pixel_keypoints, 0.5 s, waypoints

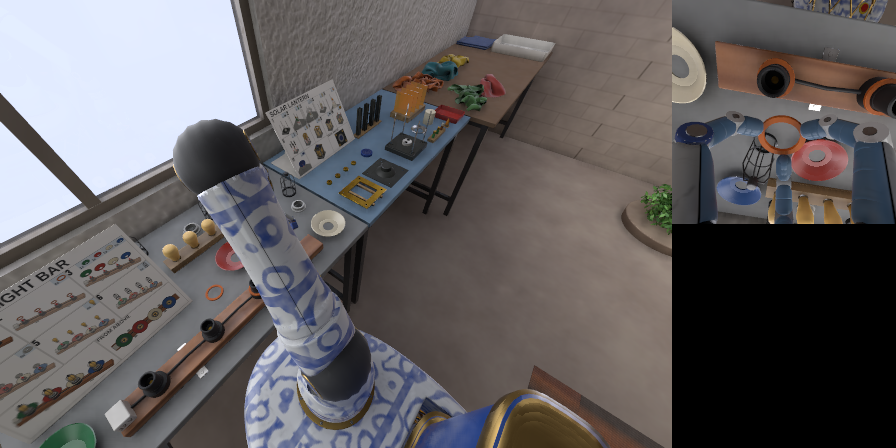R -189 44 845, 3 62 79, -86 42 -29, 44, tips 0 -33 134, 24 14 133, -26 15 133. Base. Camera 1601, 0 -65 -76

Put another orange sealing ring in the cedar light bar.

R376557323403585341382598344t500500500i499500499m502499500 B500500500
